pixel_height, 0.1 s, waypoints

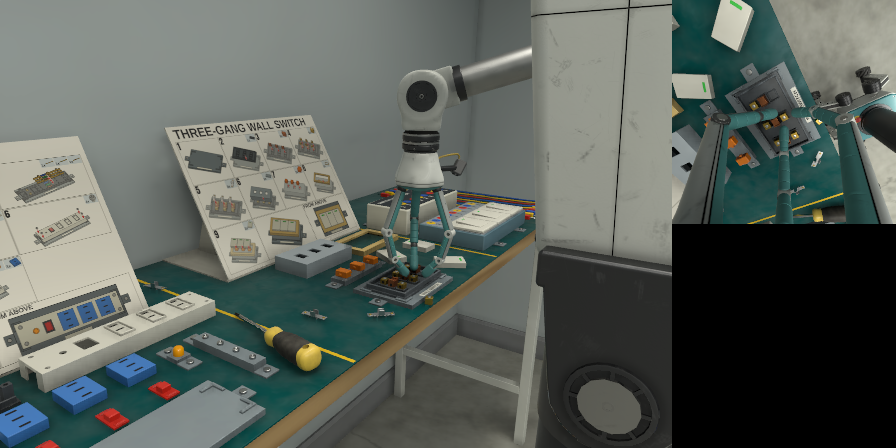R 138 321 862, 0 100 1, -7 1 -100, 25, tips 0 -18 200, 17 10 200, -16 9 199. Base. Camera 359, 0 27 96, 100 -1 0

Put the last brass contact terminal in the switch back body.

R414266040500501500499t500500499i499499500m499501500 B500500500
